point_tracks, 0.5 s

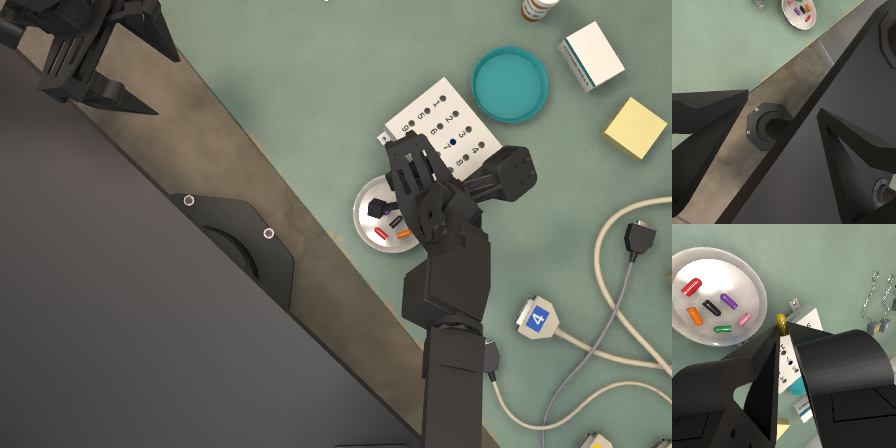R 84 -61 800, -14 -38 91, -41 -82 -41, 8. L -192 -153 708, 50 40 77, -27 92 -30, 66. Camera 877, 0 -7 -100
0: (432.2, 208.7, 0.690)
1: (408.7, 182.7, 0.805)
2: (400.3, 163.0, 0.794)
10: (65.0, 8.0, 0.615)
11: (141.4, 115.4, 0.695)
12: (169.6, 47.2, 0.721)

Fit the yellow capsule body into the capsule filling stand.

0: (422.8, 218.2, 0.692)
1: (418.4, 170.3, 0.797)
2: (405.5, 154.0, 0.785)
10: (65.1, 8.1, 0.615)
11: (141.6, 115.5, 0.695)
12: (169.8, 47.3, 0.720)
